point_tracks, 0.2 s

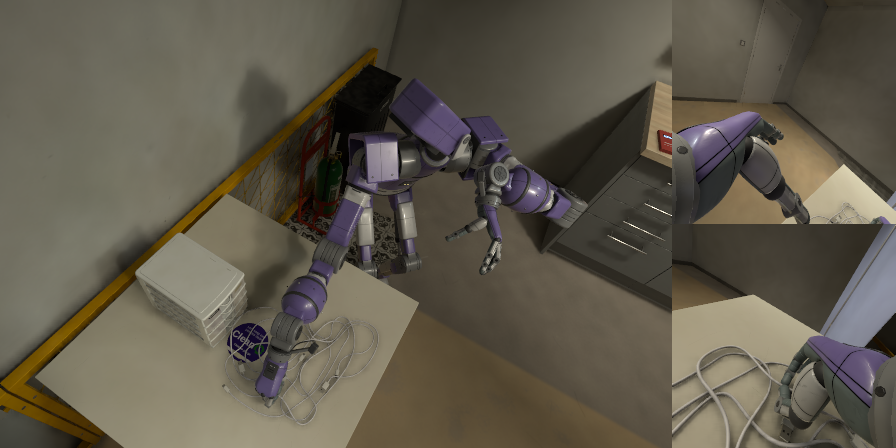R -169 481 1149, -4 71 71, -44 62 -65, 0, tips 18 38 107, 19 52 108, 7 44 66, -10 42 58. L 339 76 1067, -70 70 10, -61 -67 41, 96, tips 15 12 123, 21 -106 124, 4 -106 125, -13 -107 122. Camera 1231, 12 -58 -80
0: (271.6, 376.3, 1.064)
1: (276.4, 392.1, 1.155)
2: (272.6, 398.5, 1.142)
3: (0.018, 0.038, 0.107)
4: (0.019, 0.052, 0.108)
5: (0.007, 0.044, 0.066)
6: (-0.010, 0.042, 0.058)
10: (499.8, 219.8, 1.055)
11: (449.2, 237.0, 1.091)
12: (482.6, 268.4, 1.042)
13: (0.015, 0.012, 0.123)
14: (0.021, -0.106, 0.124)
15: (0.004, -0.106, 0.125)
16: (-0.013, -0.107, 0.122)

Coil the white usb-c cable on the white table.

0: (271.5, 374.7, 1.051)
1: (276.4, 390.8, 1.143)
2: (272.6, 397.2, 1.130)
3: (0.018, 0.043, 0.104)
4: (0.020, 0.046, 0.105)
5: (0.007, 0.045, 0.064)
10: (499.9, 219.7, 1.055)
11: (449.2, 237.0, 1.090)
12: (482.6, 268.4, 1.042)
